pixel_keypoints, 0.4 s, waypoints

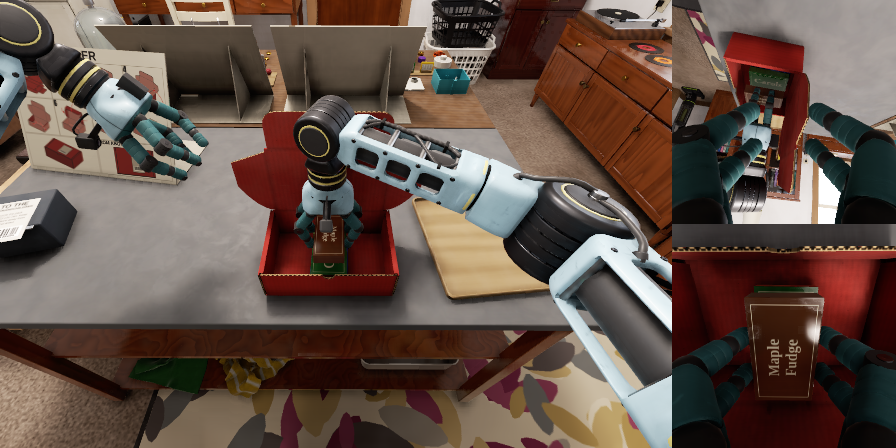R -12 19 572, 1 66 75, -100 1 0, 51, tips 18 -33 131, 19 34 131, -19 33 131, -19 -34 131. L -234 -109 488, 64 50 58, -13 -67 73, 40, tips 19 28 131, 19 -28 131, -19 -28 131, -19 28 131. Base. Head 0 49. Camera 1310, 0 -66 -75

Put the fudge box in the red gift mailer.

R492464554507528547479529547t500510499i500488498m500488498r500509499 L274315500358384500350412500t500499500i500500500m500500500r500500500 B500500500
